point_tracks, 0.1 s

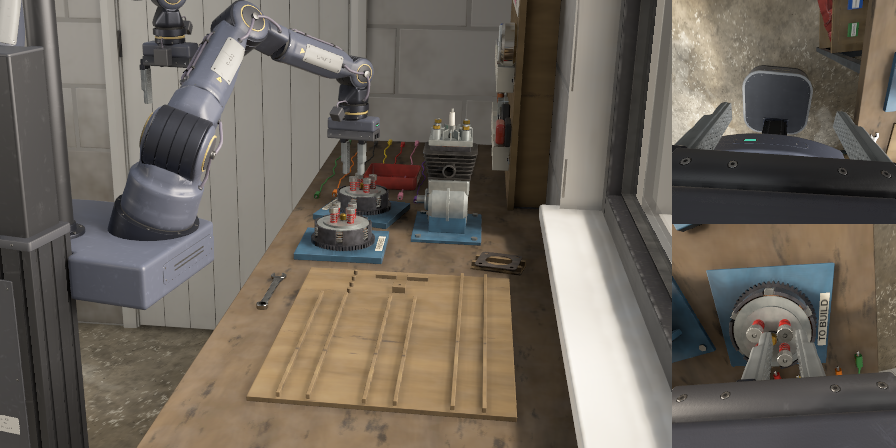R 40 -127 2162, 0 95 31, -93 -11 34, 25. L -349 -266 2014, 0 95 31, 94 11 -31, 110. Base. Camera 668, 0 -95 -31
0: (352.7, 116.3, 2.125)
1: (361.7, 168.6, 2.154)
2: (343.5, 166.9, 2.169)
10: (169.3, 42.0, 1.977)
11: (199.4, 100.6, 1.993)
12: (145.4, 96.7, 2.034)
base: (0.000, 0.000, 0.000)

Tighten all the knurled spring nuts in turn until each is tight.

0: (358.4, 112.1, 2.116)
1: (367.7, 163.9, 2.153)
2: (348.2, 163.8, 2.154)
10: (169.2, 42.0, 1.976)
11: (199.4, 100.6, 1.993)
12: (145.4, 96.7, 2.034)
